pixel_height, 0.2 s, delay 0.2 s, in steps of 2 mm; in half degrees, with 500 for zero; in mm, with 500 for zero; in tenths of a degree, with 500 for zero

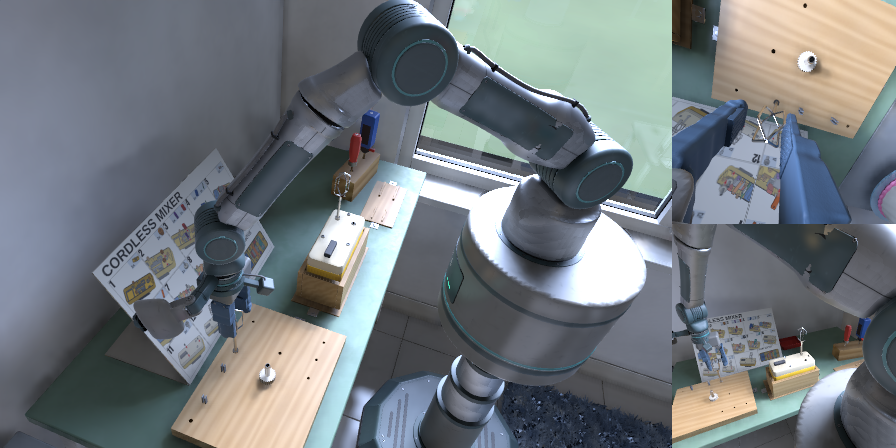R -124 757 541, 1 100 0, -32 1 -95, 46. Base. Camera 1661, 7 66 75, 99 -10 0

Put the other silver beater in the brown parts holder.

R227305483500500500500 B500500500
